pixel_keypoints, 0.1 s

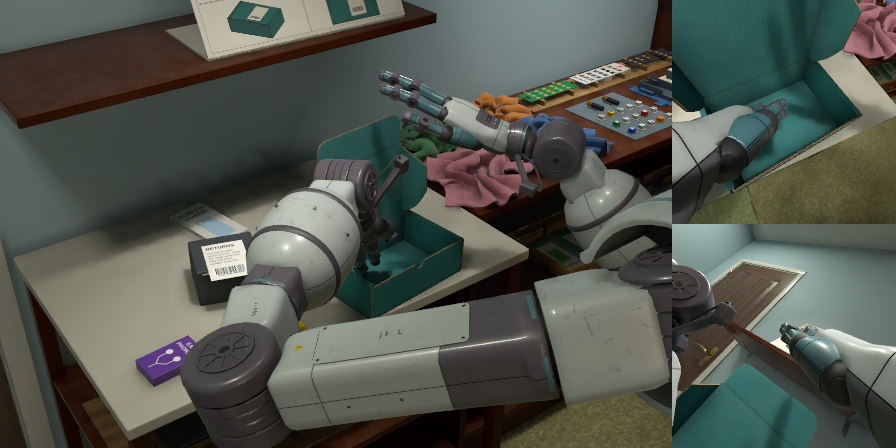R 133 -139 1495, -76 27 59, -55 -75 -37, 35, tips 72 128 92, 38 177 119, 6 190 126. L 122 96 1487, 61 76 23, 37 -3 -93, 35, tips 72 -128 92, 38 -177 120, 6 -189 126. Base. Camera 1732, -2 -85 -52

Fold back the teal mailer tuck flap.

R619339493567383496553344494t500500500i501501499m500501499 L525514508575588504564590501t500500500m492506506 B500500500
